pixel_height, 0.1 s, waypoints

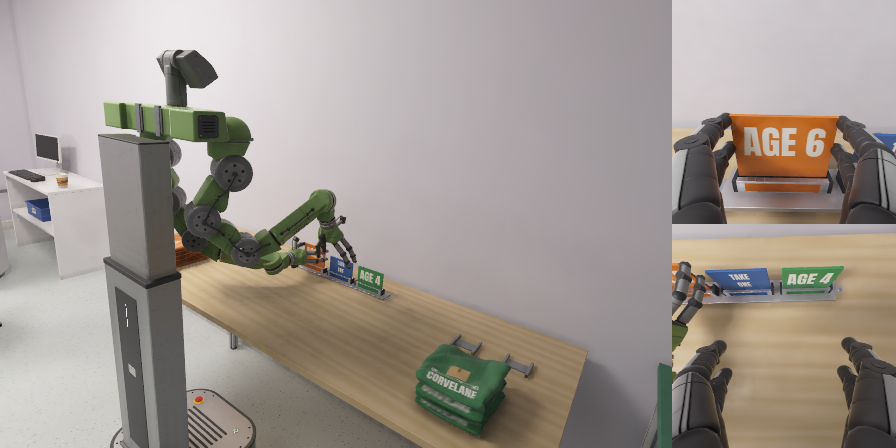R 34 554 1412, 24 93 29, 79 0 -62, 126, tips 19 -72 147, 18 72 146, -18 72 147, -18 -72 147. L -59 638 1683, 61 6 79, 79 0 -62, 114, tips 18 65 148, 18 -65 148, -18 -65 148, -18 65 148. Base. Camera 733, 2 29 96, 100 -6 0

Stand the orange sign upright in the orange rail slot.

R335256179500500500500t500500501i500499501m500500500r500501500 L313252089500500500486t500484502i500525503m500524503r500474503 B500500500
